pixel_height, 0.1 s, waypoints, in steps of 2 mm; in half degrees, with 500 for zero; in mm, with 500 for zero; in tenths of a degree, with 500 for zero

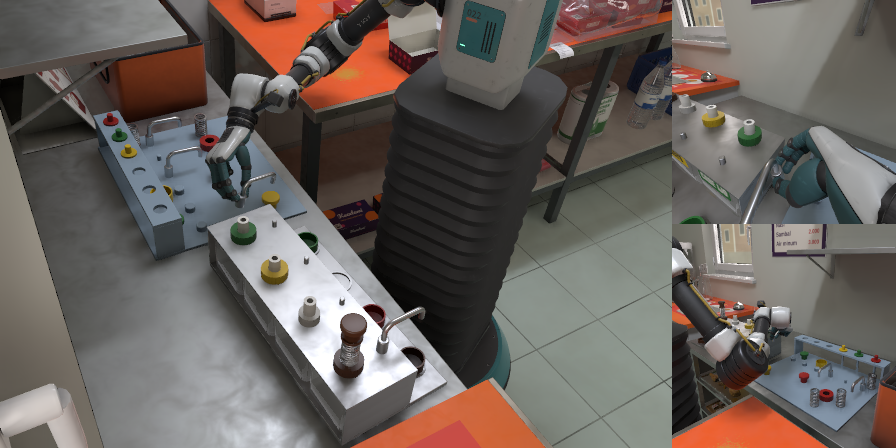R -139 901 1087, 29 82 -49, -71 -16 -69, 11, tips 14 33 124, 23 61 125, 6 58 125, -10 43 56, -22 41 51. Base. Camera 1834, 5 67 74, 100 -7 0

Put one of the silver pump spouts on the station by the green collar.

R264200480486513471489t503514496i498490497m500496498r500500500l501499501 B500499500
